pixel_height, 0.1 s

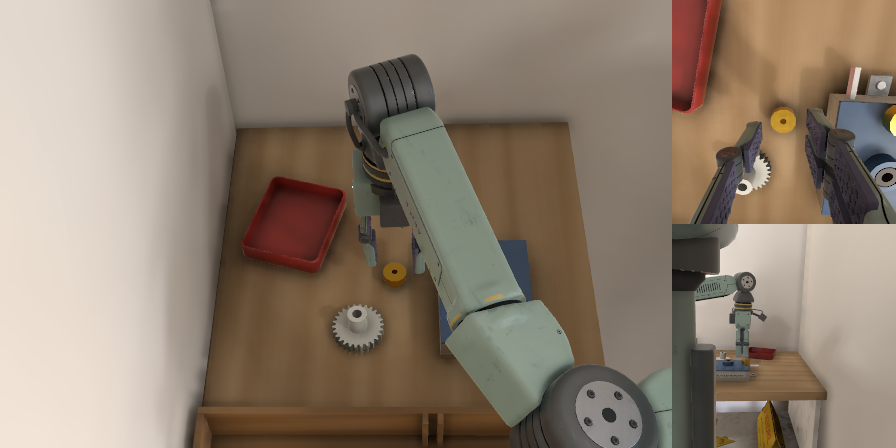R 12 934 704, 0 100 0, 100 0 1, 40. Camera 992, -5 78 62, 100 6 0

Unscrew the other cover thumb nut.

R398238077500548500500
